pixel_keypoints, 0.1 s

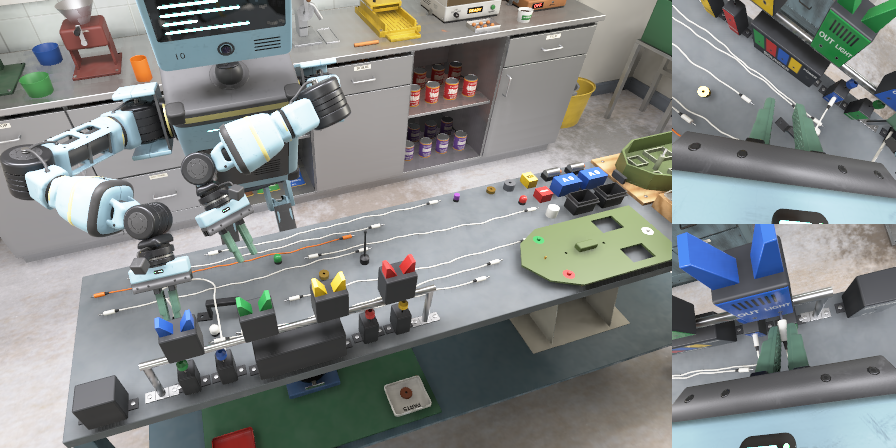R -333 196 943, 19 98 11, -96 21 -20, 10. L -200 65 1026, 43 88 20, -75 47 -47, 24. Base. Camera 952, -3 -72 -69

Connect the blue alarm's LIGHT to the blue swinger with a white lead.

R324560496343643495332647497 L384471500 B500500500
